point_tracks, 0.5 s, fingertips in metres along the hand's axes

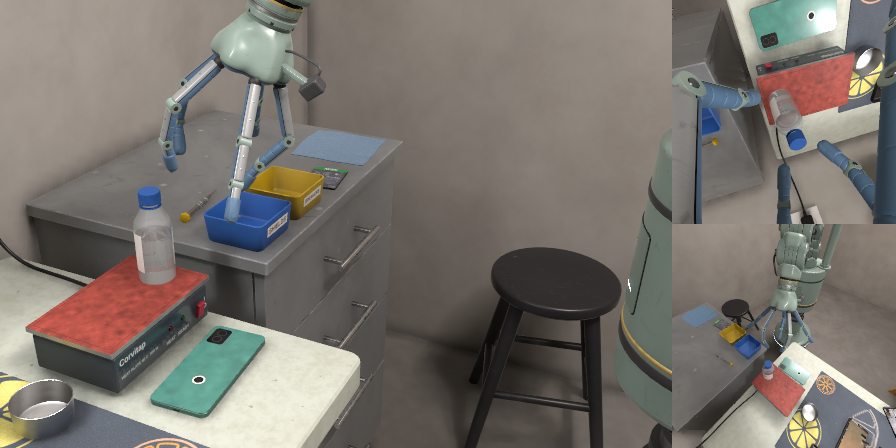R -160 -70 918, -43 81 40, -90 -38 -20, 79, tips 0 -48 190, 133 -43 170, 26 36 190, -26 36 190, -133 -43 170. Camera 580, 1 -90 -45
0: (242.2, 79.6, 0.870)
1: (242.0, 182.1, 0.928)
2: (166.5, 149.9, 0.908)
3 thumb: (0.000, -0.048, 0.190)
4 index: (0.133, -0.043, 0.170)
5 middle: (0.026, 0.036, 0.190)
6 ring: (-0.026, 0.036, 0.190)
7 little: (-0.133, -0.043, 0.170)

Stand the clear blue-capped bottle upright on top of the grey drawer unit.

0: (238.7, 79.7, 0.876)
1: (240.0, 183.0, 0.935)
2: (159.0, 145.4, 0.915)
3 thumb: (0.000, -0.050, 0.192)
4 index: (0.140, -0.046, 0.164)
5 middle: (0.030, 0.040, 0.192)
6 ring: (-0.030, 0.040, 0.192)
7 little: (-0.140, -0.046, 0.164)
